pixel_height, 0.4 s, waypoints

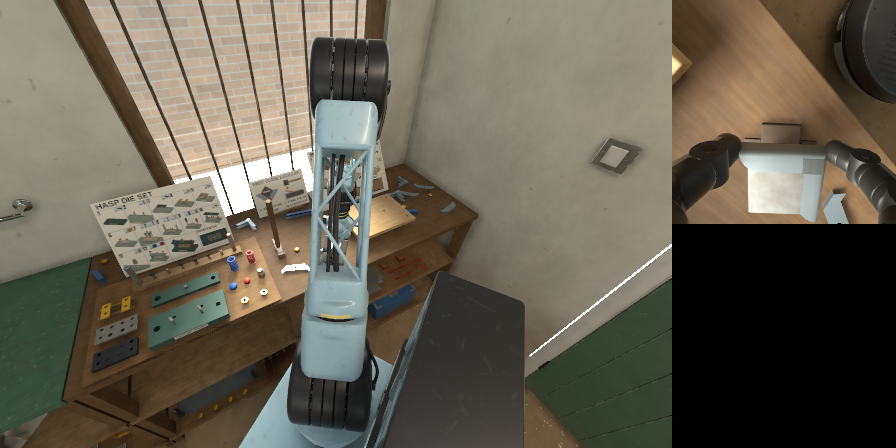R 16 767 700, 0 100 0, -29 0 -96, 71, tips 0 -49 176, 30 112 168, 0 45 178, -30 114 166. Base. Head -61 42. Camera 847, 0 67 74, 100 0 0

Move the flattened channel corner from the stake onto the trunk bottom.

R342248095500500500486t500509499i500492505m500488498r500492505 B500500500
